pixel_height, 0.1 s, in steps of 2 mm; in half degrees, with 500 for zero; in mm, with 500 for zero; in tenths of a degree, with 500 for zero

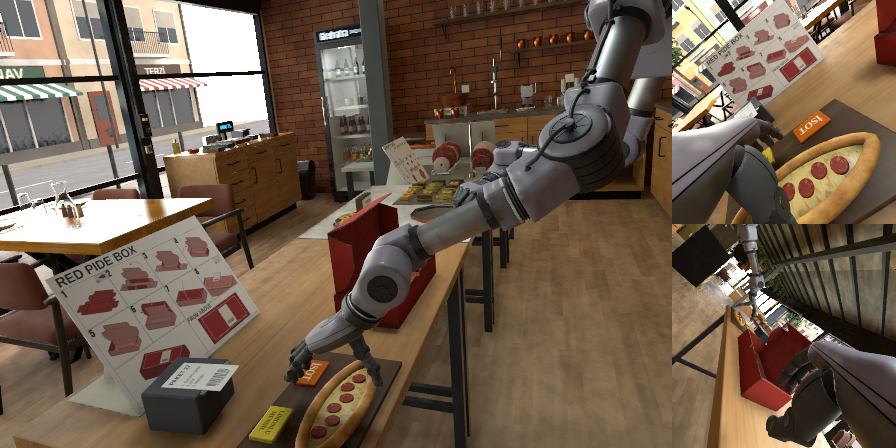R 332 414 1374, -54 82 -16, -63 -53 -57, 40, tips 15 20 124, 23 74 125, 5 74 125, -11 40 66, -27 37 59. L -48 470 721, 0 100 1, 92 1 -40, 96, tips 15 22 118, 27 -115 119, 5 -116 120, -17 -116 116, -42 -111 97. Base. Camera 1339, -3 27 96, 99 11 0

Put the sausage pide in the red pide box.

R463218463500500500501t500500500i500500500m500500500r500500499l500500500 L339387423500500500500t500499500i500499500m500499500r500500500l500500500 B500500500
